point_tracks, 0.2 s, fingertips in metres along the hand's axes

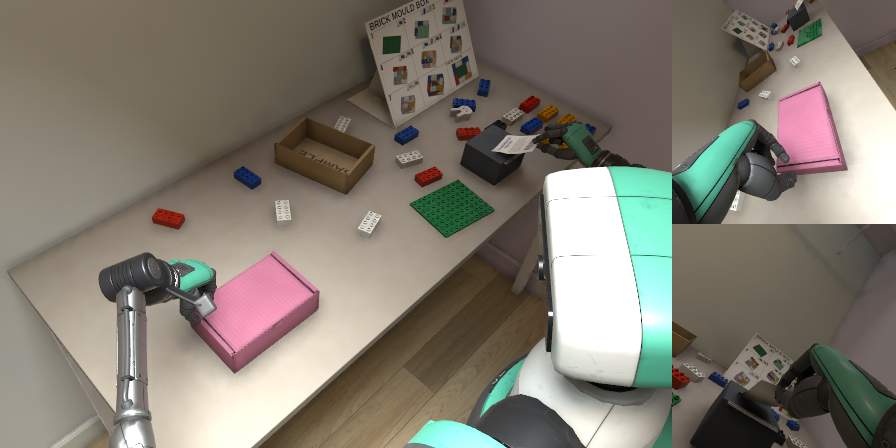R 476 -191 1326, -60 -9 79, -34 -87 -36, 0, tips 15 43 123, 17 51 125, 6 44 70, -10 40 62, -21 40 56. L -229 149 958, -6 71 70, -40 63 -67, 5, tips 15 -32 124, 15 -61 125, 6 -44 75, -10 -40 66, -21 -39 59. Base. Camera 945, 5 -69 -73
0: (586.4, 140.4, 1.231)
1: (538.6, 145.5, 1.330)
2: (536.8, 137.7, 1.323)
3 thumb: (0.015, 0.043, 0.123)
4 index: (0.017, 0.051, 0.125)
5 middle: (0.006, 0.044, 0.070)
6 ring: (-0.010, 0.040, 0.062)
7 little: (-0.021, 0.040, 0.056)
10: (191.1, 264.3, 0.874)
11: (195.6, 316.5, 0.950)
12: (203.9, 305.6, 0.967)
13 thumb: (0.015, -0.032, 0.124)
14 index: (0.015, -0.061, 0.125)
15 middle: (0.006, -0.044, 0.075)
16 ring: (-0.010, -0.040, 0.066)
17 little: (-0.021, -0.039, 0.059)
base: (0.000, 0.000, 0.000)

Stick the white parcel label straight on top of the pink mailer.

0: (598.6, 129.3, 1.198)
1: (548.6, 135.4, 1.297)
2: (546.8, 127.3, 1.289)
3 thumb: (0.018, 0.066, 0.112)
4 index: (0.022, 0.027, 0.111)
5 middle: (0.006, 0.044, 0.067)
6 ring: (-0.010, 0.040, 0.060)
7 little: (-0.020, 0.039, 0.054)
10: (191.1, 264.2, 0.874)
11: (195.5, 316.5, 0.950)
12: (204.0, 305.4, 0.967)
13 thumb: (0.015, -0.032, 0.125)
14 index: (0.015, -0.062, 0.125)
15 middle: (0.006, -0.043, 0.075)
16 ring: (-0.010, -0.041, 0.066)
